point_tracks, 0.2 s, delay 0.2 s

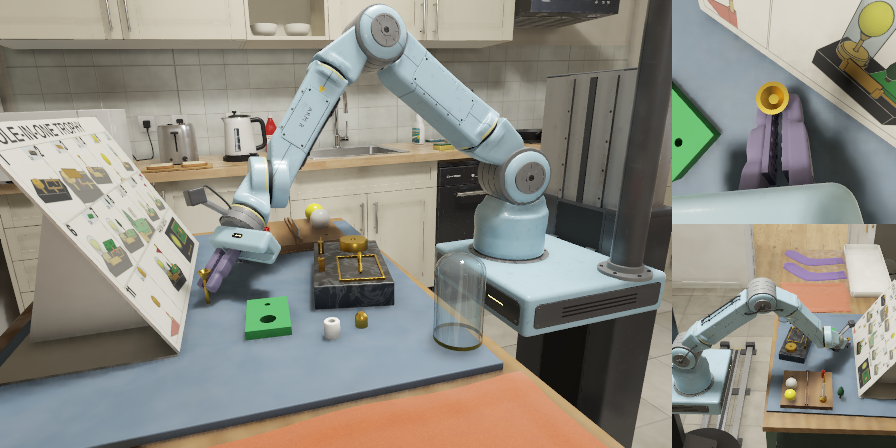R -184 83 611, -36 79 -50, -87 -10 48, 5. Base. Camera 279, -4 -96 -27
0: (246.5, 215.7, 0.671)
1: (214.3, 281.7, 0.605)
2: (201.7, 278.9, 0.617)
base: (0.000, 0.000, 0.000)

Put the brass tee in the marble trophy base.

0: (246.8, 209.5, 0.668)
1: (213.3, 274.9, 0.603)
2: (203.1, 272.8, 0.613)
